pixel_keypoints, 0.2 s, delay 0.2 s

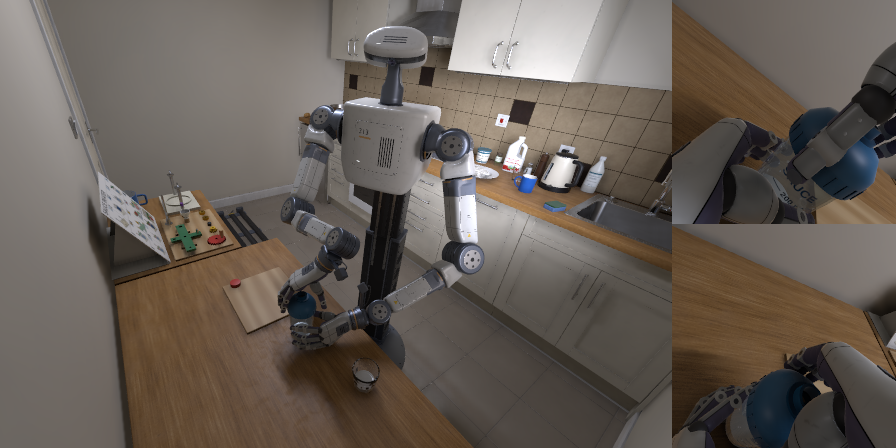R -92 235 863, -4 89 44, -99 2 -14, 96, tips 15 -11 123, 21 104 124, 4 105 125, -13 105 122, -28 103 103. L -96 287 899, -89 -3 46, 43 -44 79, 60, tips 18 -12 128, 26 -88 129, 2 -88 132, -12 -104 121, -28 -102 103. Camera 1620, 5 -86 -50

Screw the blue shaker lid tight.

R467569503481605542453637465t500500500i500501500m500501500r500500500l500500500 L503655500473632494461655507t503461493i498522500m499514499r500501500l500500500
